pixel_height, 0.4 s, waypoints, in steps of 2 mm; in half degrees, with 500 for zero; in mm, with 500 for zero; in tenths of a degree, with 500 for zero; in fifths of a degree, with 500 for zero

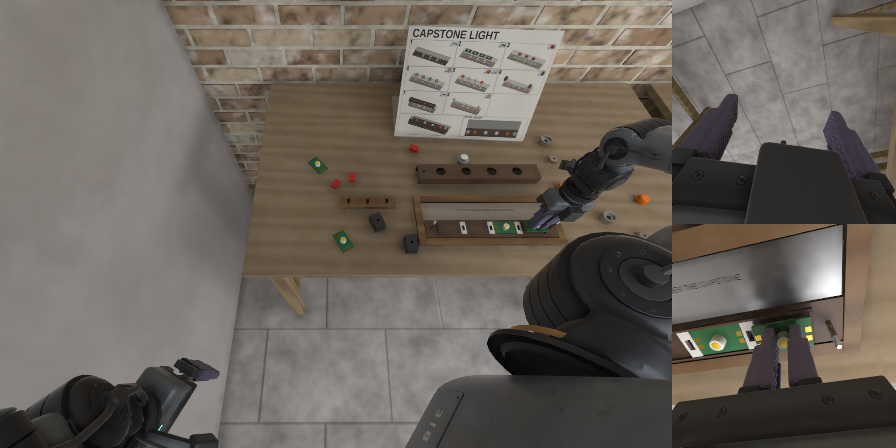R 543 688 354, -4 100 -7, 100 3 0, 14. L -216 490 -47, 0 100 0, 45 0 89, 94. Base. Head -52 63. Camera 1567, 0 89 45, 100 0 0

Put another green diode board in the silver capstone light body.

R536223436500499500486 B500500500 E501500
